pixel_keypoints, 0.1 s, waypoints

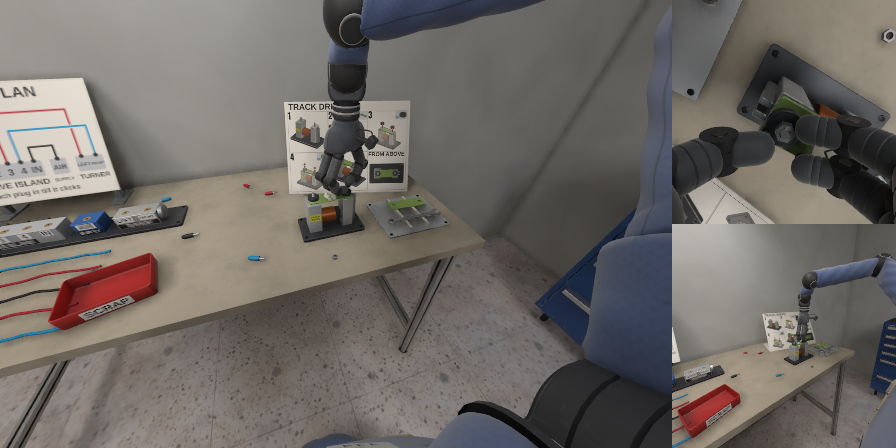R 21 -98 605, 0 76 64, -72 45 -53, 12, tips 0 -18 159, 15 17 160, -15 16 160. Base. Head -14 40. Camera 434, 0 -76 -65

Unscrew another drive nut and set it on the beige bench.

R510378505516443489502444519t500500499i500500500m500500500 B500500500 E503500
